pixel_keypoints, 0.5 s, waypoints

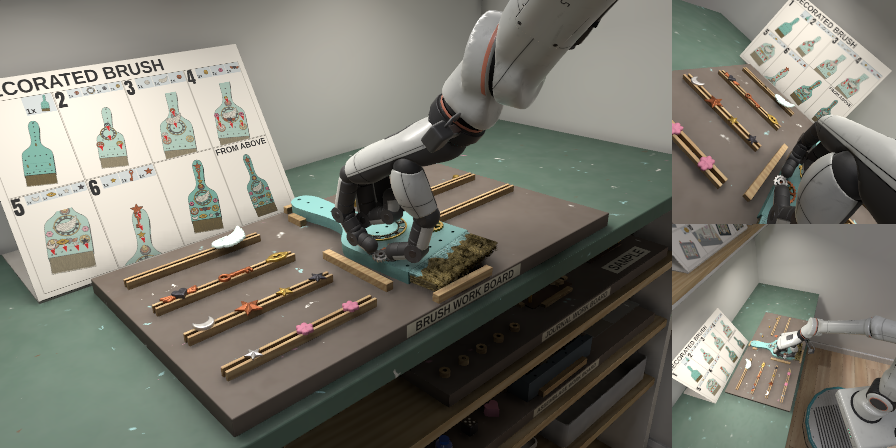R 60 41 787, 2 90 43, -79 -25 56, 5, tips 25 48 155, 25 83 156, 9 64 89, -15 61 79, -32 59 72. Base. Camera 1205, -4 -91 -41

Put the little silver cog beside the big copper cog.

R548414503552548505540542501t501511496i502490495m500499500r500500500l501500501 B500500500
